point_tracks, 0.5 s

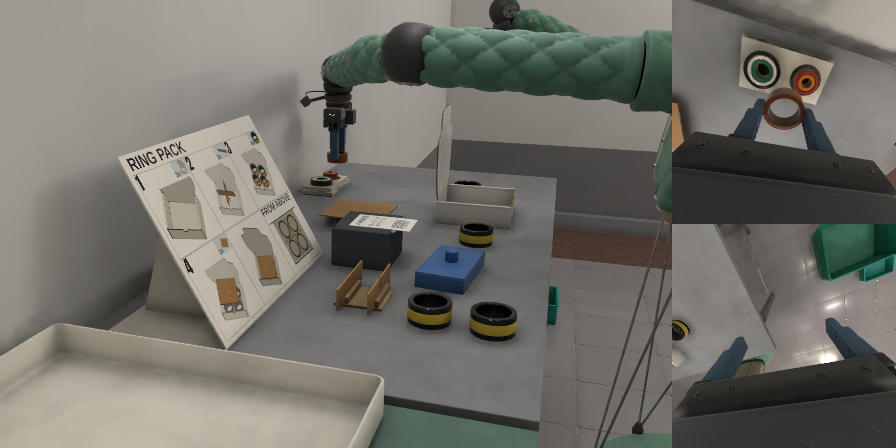R 486 -416 2069, -1 96 29, 41 -26 87, 110. L 5 -187 1823, 0 96 29, 28 -28 92, 52. Base. Camera 457, 1 -96 -29
0: (501.2, 41.6, 2.034)
1: (493.5, 85.2, 2.012)
2: (502.6, 81.3, 2.125)
10: (337.0, 105.6, 1.788)
11: (340.6, 149.1, 1.856)
12: (333.0, 154.2, 1.789)
base: (0.000, 0.000, 0.000)

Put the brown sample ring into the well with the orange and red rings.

0: (501.3, 41.5, 2.033)
1: (493.5, 85.2, 2.011)
2: (502.6, 81.2, 2.125)
10: (330.4, 110.4, 1.826)
11: (333.6, 153.0, 1.891)
12: (326.7, 157.7, 1.832)
